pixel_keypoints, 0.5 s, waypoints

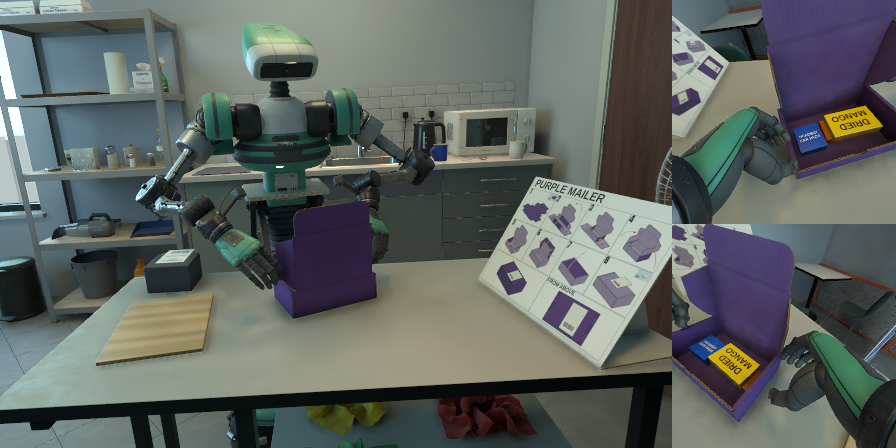R -152 117 1011, 47 78 42, 62 5 -78, 50, tips 15 15 124, 21 79 125, 4 79 125, -12 80 122, -27 82 109. L 57 86 1150, -36 93 6, -49 -24 84, 28, tips 16 -23 123, 21 -66 124, 4 -67 124, -12 -70 121, -27 -72 109. Base. Camera 456, -5 -97 -25

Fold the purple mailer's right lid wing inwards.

R419504533442561526455566516t500500500i500500500r500500500l500500500 L536493502517554497523560508t499495500i500498501m500499501r500500500l500500500 B500500500
